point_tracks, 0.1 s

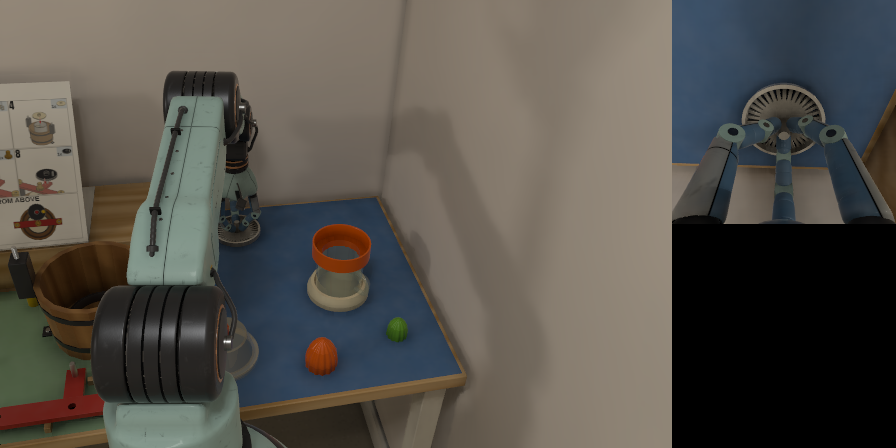R -219 0 1390, -6 80 60, -97 -20 17, 8, tips 0 -12 146, 10 6 147, -11 6 146. Base. Camera 879, 6 -79 -60
0: (233.7, 177.3, 1.318)
1: (241.8, 224.3, 1.387)
2: (229.8, 221.8, 1.392)
3: (0.000, -0.012, 0.146)
4: (0.010, 0.006, 0.147)
5: (-0.011, 0.006, 0.146)
base: (0.000, 0.000, 0.000)

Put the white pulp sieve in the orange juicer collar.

0: (234.2, 169.9, 1.304)
1: (240.7, 217.4, 1.374)
2: (232.1, 215.6, 1.378)
3: (0.000, -0.001, 0.140)
4: (-0.006, -0.003, 0.137)
5: (0.003, -0.002, 0.137)
